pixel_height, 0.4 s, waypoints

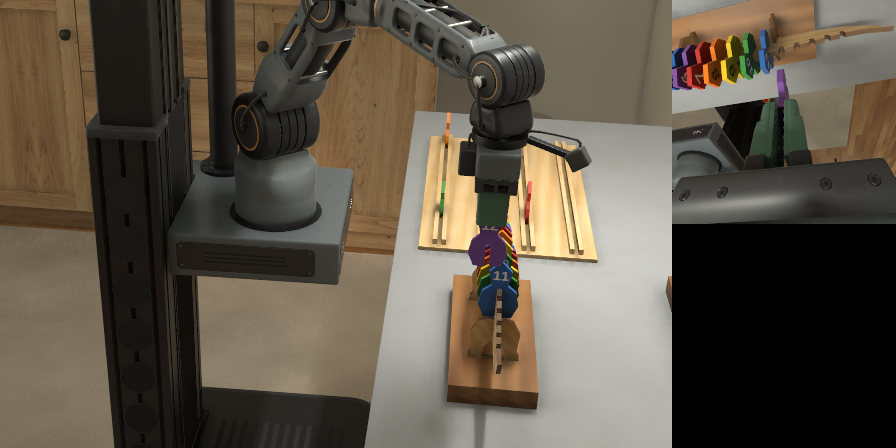R 215 632 1264, 0 100 0, -12 0 -99, 6. Base. Camera 888, 1 46 89, 100 -2 0

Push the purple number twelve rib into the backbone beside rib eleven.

R505248207501500501495
